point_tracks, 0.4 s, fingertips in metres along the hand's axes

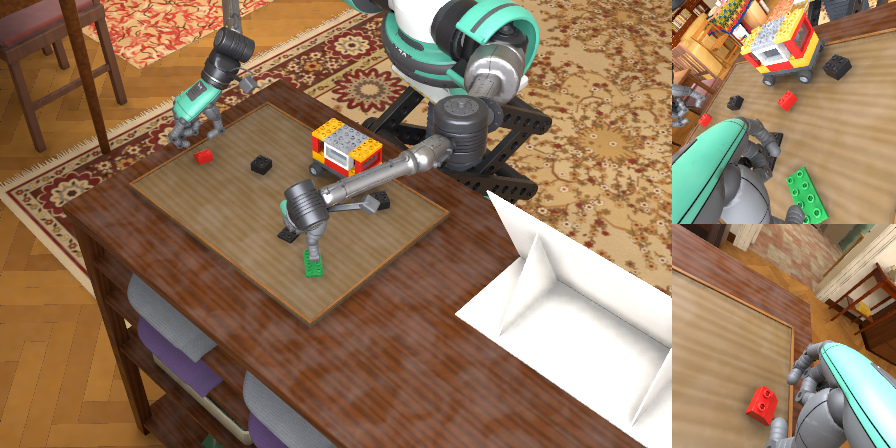R -281 -165 1743, 0 72 70, -87 34 -35, 23, tips 16 20 107, 16 74 108, 6 43 74, -10 40 66, -21 39 60. L -38 33 1523, 0 70 71, 9 71 -70, 38, tips 15 -11 113, 15 -83 115, 7 -43 74, -10 -40 66, -22 -39 60. Base. Camera 1969, -1 -71 -70
0: (191.1, 94.8, 1.660)
1: (208.0, 139.5, 1.751)
2: (188.5, 146.0, 1.736)
3 thumb: (0.016, 0.020, 0.107)
4 index: (0.016, 0.074, 0.108)
5 middle: (0.006, 0.043, 0.074)
6 ring: (-0.010, 0.040, 0.066)
7 little: (-0.021, 0.039, 0.060)
10: (312.1, 192.7, 1.438)
11: (314.8, 253.1, 1.503)
12: (312.6, 229.9, 1.544)
13 thumb: (0.015, -0.011, 0.113)
14 index: (0.015, -0.083, 0.115)
15 middle: (0.007, -0.043, 0.074)
16 ring: (-0.010, -0.040, 0.066)
17 little: (-0.022, -0.039, 0.060)
base: (0.000, 0.000, 0.000)

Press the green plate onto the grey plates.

0: (191.3, 95.2, 1.660)
1: (208.2, 139.8, 1.751)
2: (188.5, 146.4, 1.736)
3 thumb: (0.016, 0.020, 0.106)
10: (309.4, 203.9, 1.446)
11: (312.7, 264.1, 1.509)
12: (309.3, 241.1, 1.550)
14 index: (0.015, -0.083, 0.114)
15 middle: (0.007, -0.044, 0.074)
17 little: (-0.021, -0.039, 0.059)
